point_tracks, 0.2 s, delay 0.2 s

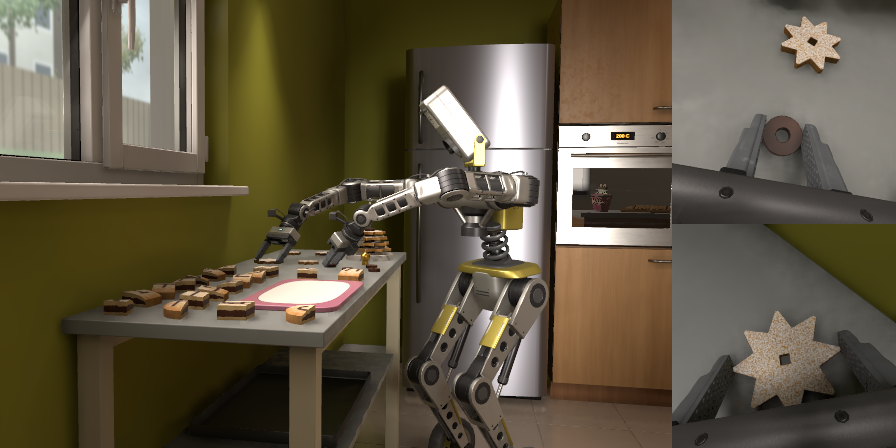R -228 116 2228, -46 77 -45, -73 -4 68, 100. L -17 124 2120, -51 71 48, 66 -4 75, 35. Base. Camera 1072, 1 -100 -5
0: (285.6, 230.0, 2.282)
1: (279.9, 258.6, 2.187)
2: (256.7, 255.9, 2.269)
10: (348.9, 235.2, 2.062)
11: (335.3, 260.6, 2.140)
12: (324.0, 262.0, 2.099)
base: (0.000, 0.000, 0.000)

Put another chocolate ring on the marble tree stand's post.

0: (287.0, 226.5, 2.284)
1: (281.1, 254.8, 2.191)
2: (258.4, 252.3, 2.271)
10: (348.9, 232.3, 2.061)
11: (335.0, 257.9, 2.139)
12: (324.3, 259.2, 2.099)
